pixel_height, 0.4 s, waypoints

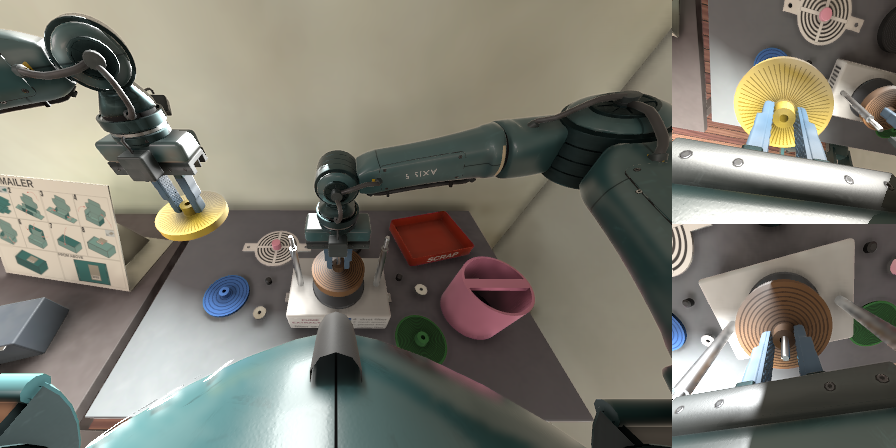R 5 393 270, 1 100 0, 100 -1 -1, 24. L -255 253 293, 0 100 0, 100 0 0, 24. Base. Head 0 46. Camera 556, 0 72 70, 100 0 0

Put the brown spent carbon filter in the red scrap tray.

R345214290500500500476 L187203303500500500476 B500500500
